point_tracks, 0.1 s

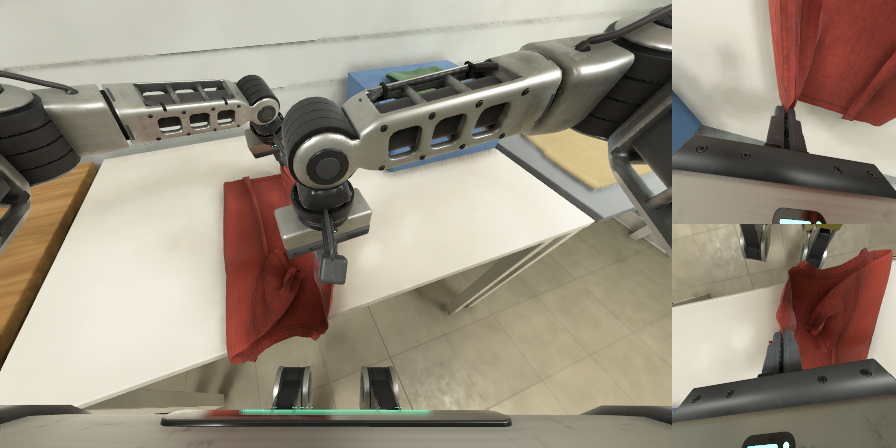R -16 56 364, -1 61 80, -93 28 -23, 2. L -140 -171 597, -1 21 98, -96 28 -7, 3. Base. Head 0 52. Camera 1215, 0 -62 -78
0: (322.4, 209.3, 0.269)
1: (331.3, 255.5, 0.367)
2: (318.4, 259.9, 0.362)
10: (270.2, 131.1, 0.479)
11: (278.3, 159.9, 0.596)
12: (286.7, 157.7, 0.597)
base: (0.000, 0.000, 0.000)
head: (0.001, 0.900)

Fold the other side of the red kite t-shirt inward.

0: (302.5, 215.7, 0.264)
1: (316.4, 259.9, 0.363)
2: (303.8, 265.5, 0.357)
10: (262.7, 133.5, 0.479)
11: (273.8, 161.8, 0.596)
12: (281.4, 159.7, 0.597)
